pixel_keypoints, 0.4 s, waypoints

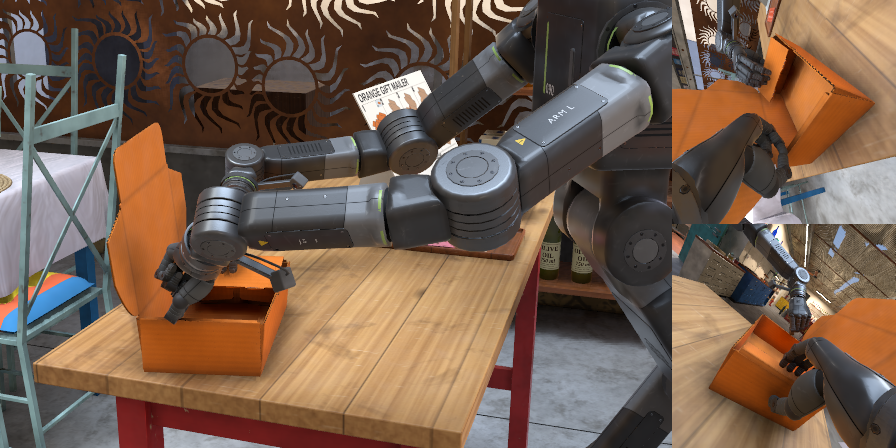R -167 71 1502, -5 98 -21, -9 -21 -97, 46, tips 15 16 124, 21 77 125, 4 78 126, -12 78 122, -28 79 109. L -225 130 1265, -55 79 28, -6 30 -95, 0, tips 16 -41 106, 20 -50 107, 6 -45 63, -10 -43 56, -22 -42 51. Base. Camera 574, 0 -96 -29

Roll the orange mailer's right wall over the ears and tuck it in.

R399457495399568499392563501t500500500i500500500m500498499r500500500l500500500 L380545501335652501338643501t504483489i503515488m500500500r500500500l500500500 B500500500
